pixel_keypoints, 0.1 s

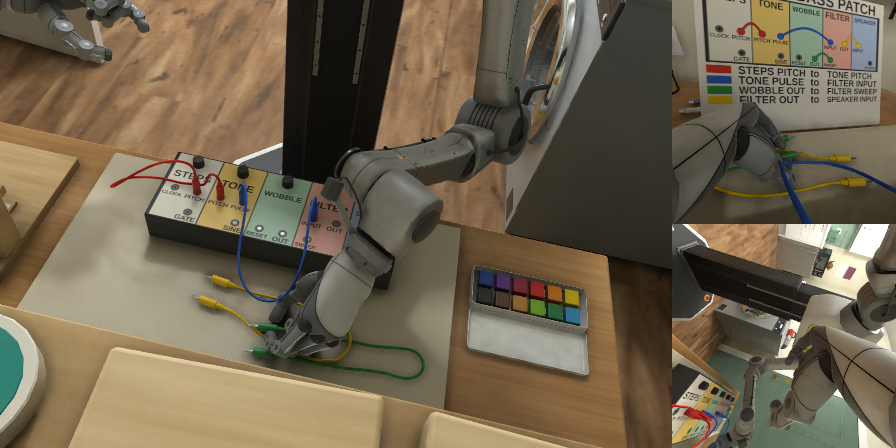R -282 -245 794, 80 59 8, 44 -68 59, 39, tips 13 13 128, 16 89 130, 6 47 80, -11 44 72. L -84 135 777, -72 40 57, 11 -74 66, 5, tips 17 -35 122, 19 -67 124, 7 -47 80, -11 -43 71. Base. Camera 1466, 10 -62 -78

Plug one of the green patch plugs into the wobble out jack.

R214145500275242500303209500 L501609502437645500433664504t501495500i500505500m500500500r500500499 B500500500
